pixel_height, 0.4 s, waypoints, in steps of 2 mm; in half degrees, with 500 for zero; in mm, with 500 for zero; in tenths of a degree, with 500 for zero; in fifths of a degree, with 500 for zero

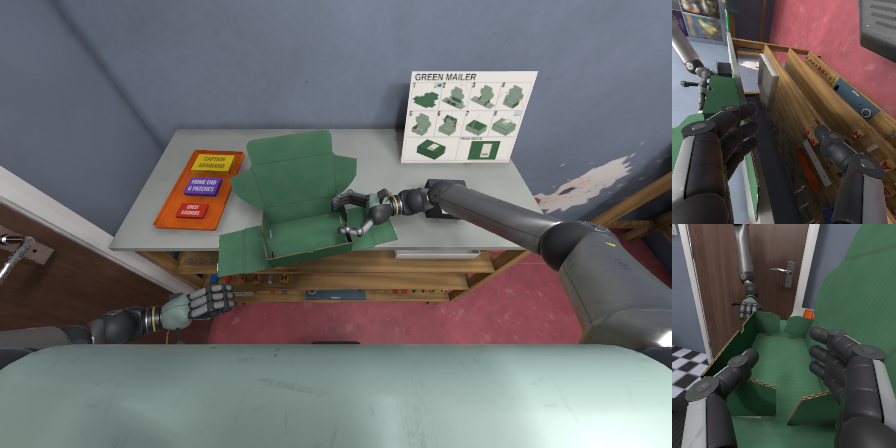R 11 555 384, -98 6 -21, -21 -22 95, 58, tips 0 -39 144, 23 37 147, 0 37 147, -23 37 147. L -305 674 174, 84 42 35, -39 91 -17, 65, tips 0 45 145, 23 -39 147, 0 -38 147, -23 -39 147. Base. Head 0 57. Camera 1466, 0 84 54, 100 0 0

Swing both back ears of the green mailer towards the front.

R339217453499500500502t500498501i500500500m500500500r500498500 L229303369500500500479t500482498i500509499m500508499r500510499 B500500500
